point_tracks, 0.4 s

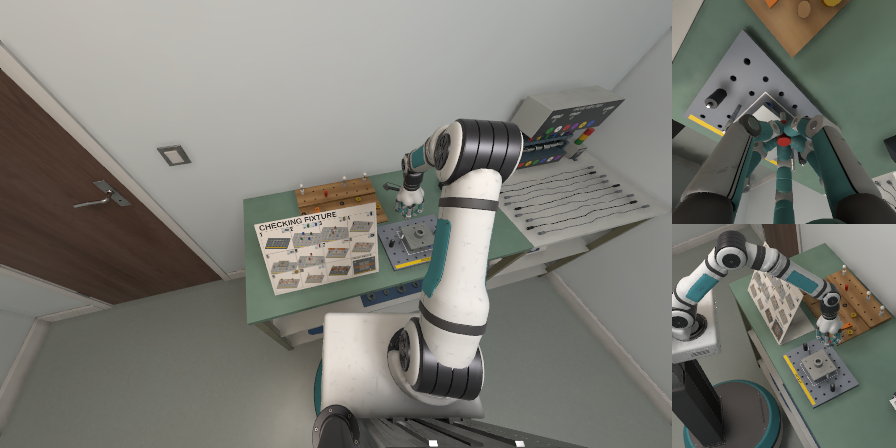R 302 -46 944, 15 63 76, 98 -19 -4, 10, tips 0 -13 145, 12 -4 145, 8 10 145, -7 11 145, -12 -4 145. Base. Camera 861, 0 -59 -81
0: (409.6, 191.1, 0.853)
1: (403.2, 212.7, 0.945)
2: (410.2, 211.3, 0.944)
3: (0.000, -0.013, 0.145)
4: (0.012, -0.004, 0.145)
5: (0.008, 0.010, 0.145)
6: (-0.007, 0.011, 0.145)
7: (-0.012, -0.004, 0.145)
base: (0.000, 0.000, 0.000)

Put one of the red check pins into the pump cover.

0: (420.0, 197.6, 0.850)
1: (414.7, 218.9, 0.940)
2: (419.7, 218.6, 0.936)
3: (0.000, 0.004, 0.134)
4: (-0.009, 0.002, 0.130)
5: (-0.007, -0.008, 0.130)
6: (0.005, -0.010, 0.129)
7: (0.011, 0.002, 0.129)
